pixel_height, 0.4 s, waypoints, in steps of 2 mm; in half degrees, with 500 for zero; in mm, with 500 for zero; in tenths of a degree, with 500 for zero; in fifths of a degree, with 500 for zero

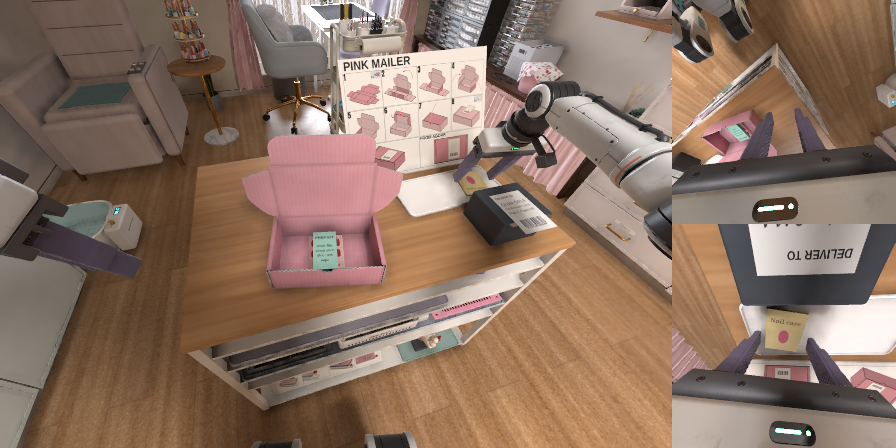R 371 446 577, -4 93 37, -99 0 -10, 84. L -273 271 181, 7 95 30, -98 0 21, 40. Base. Head -3 48. Camera 1181, 0 74 67, 100 0 0

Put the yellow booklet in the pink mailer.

R472178361499500500500 B500500500
